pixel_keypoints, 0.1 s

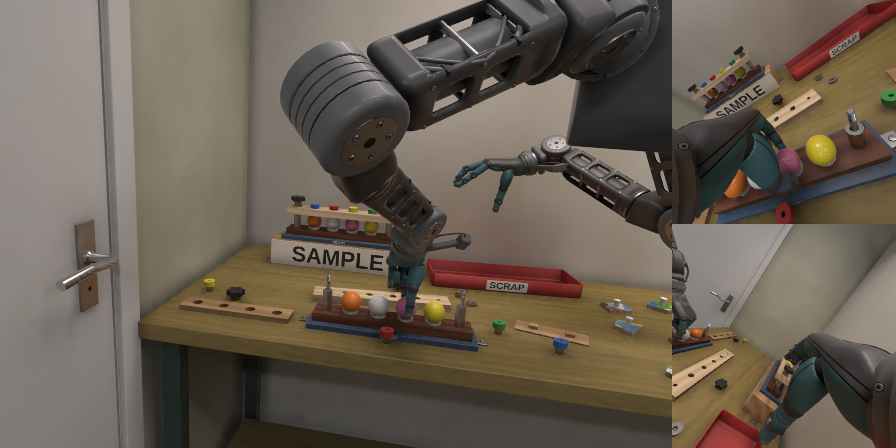R 364 -73 1187, -55 82 18, -84 -54 -10, 96, tips 15 -12 123, 21 106 124, 4 106 125, -13 107 122. L 138 158 907, -5 97 22, 0 22 -98, 22, tips 15 -21 124, 15 -72 125, 7 -45 62, -10 -43 56. Base. Camera 1263, 6 -97 -22

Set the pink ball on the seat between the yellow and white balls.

R668397500 L574531501570623508567615494t500499499i500501499m500500500r500500500 B500500500
